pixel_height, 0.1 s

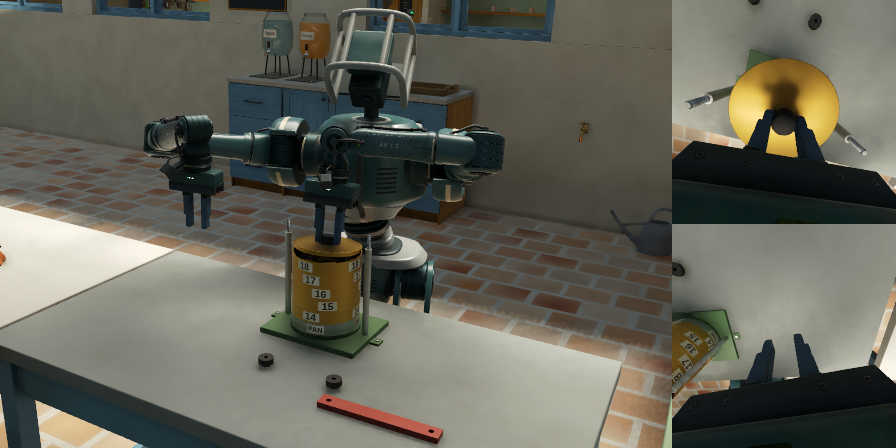R -294 507 1487, -1 100 -1, -94 0 33, 28. L -3 510 1415, -6 99 -11, -91 -1 41, 31. Base. Camera 727, 1 32 95, 100 -3 0

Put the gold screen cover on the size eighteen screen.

R197221220 L327238213506500497469 B500500500
